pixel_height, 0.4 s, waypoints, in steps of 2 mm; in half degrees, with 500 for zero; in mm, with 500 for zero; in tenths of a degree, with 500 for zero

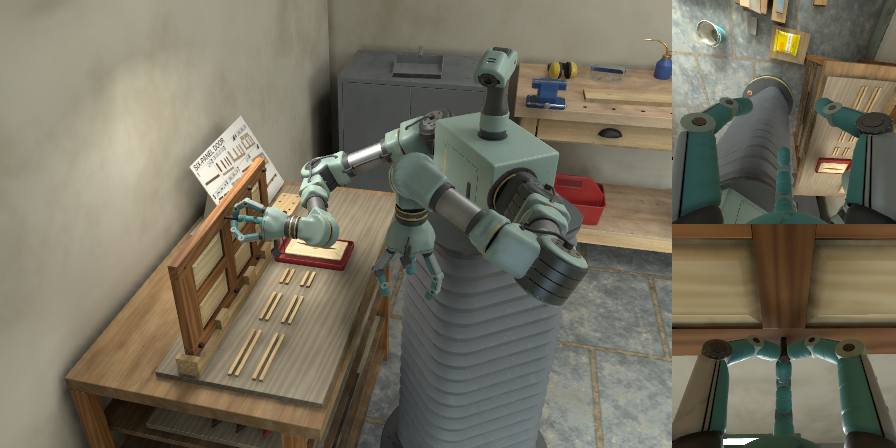R -290 879 1432, -97 -3 25, -20 -50 -84, 10, tips 0 -13 131, 11 6 131, -11 6 132. L 121 777 1009, 0 100 0, -94 0 -33, 80, tips 0 48 146, 41 -24 147, -41 -24 147. Base. Camera 2012, -1 53 85, 100 3 0

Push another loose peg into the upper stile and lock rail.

R228217566500500500490t500504498i493495495m508496495 L407282618500500500501t500499500i500500500m500500500
